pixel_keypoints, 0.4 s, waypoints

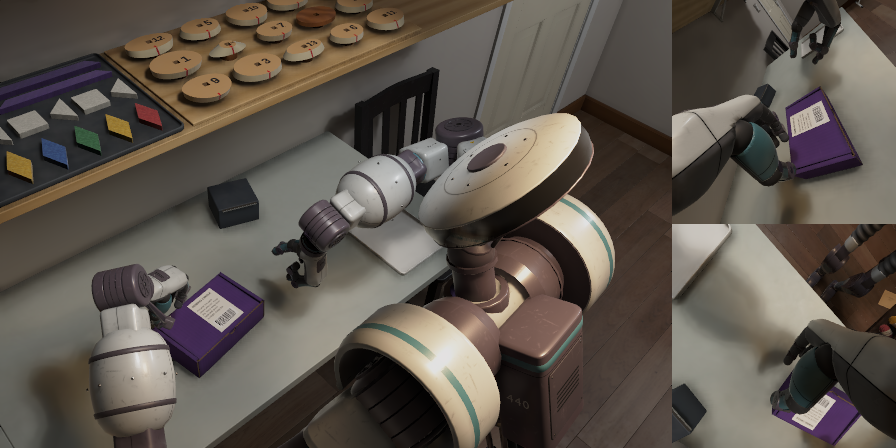R -122 98 1528, -71 4 71, 41 84 36, 35, tips 21 20 153, 21 96 155, 9 55 93. L -371 191 1390, -21 63 75, -39 65 -65, 40, tips 21 -28 153, 30 -88 155, 6 -89 155. Base. Camera 2087, 7 -72 -69

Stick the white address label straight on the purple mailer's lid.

R483559500443543499455574501t500500500i499501500m500500500 L319584489310649486329611493t500508500i500492500m500493500 B500500500
